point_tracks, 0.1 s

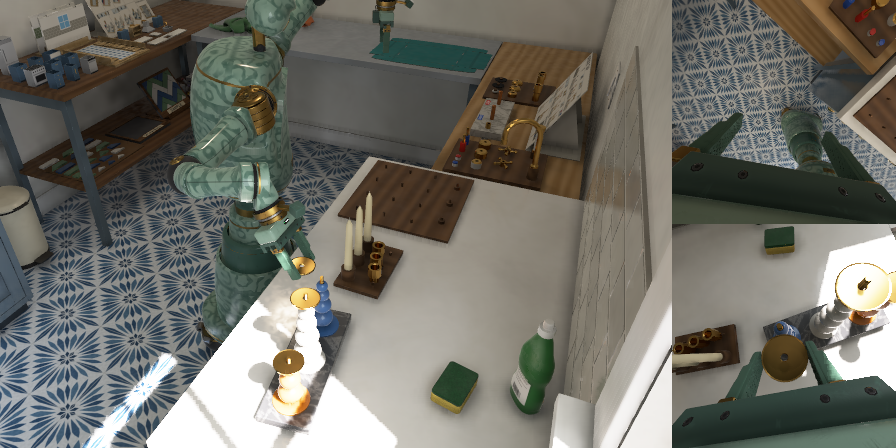R -73 87 1178, 45 83 34, -40 53 -75, 58. L 173 -646 1978, 1 81 59, 3 58 -81, 110. Base. Camera 945, 1 -81 -59
0: (273.7, 216.9, 1.137)
1: (308.9, 253.2, 1.207)
2: (292.5, 274.5, 1.148)
10: (384.9, 8.0, 1.908)
11: (385.1, 48.7, 1.925)
12: (381.5, 37.1, 2.031)
base: (0.000, 0.000, 0.000)

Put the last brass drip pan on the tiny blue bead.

0: (277.6, 217.9, 1.135)
1: (312.4, 254.6, 1.204)
2: (296.7, 275.3, 1.147)
10: (384.8, 8.0, 1.908)
11: (385.1, 48.7, 1.925)
12: (381.5, 37.1, 2.031)
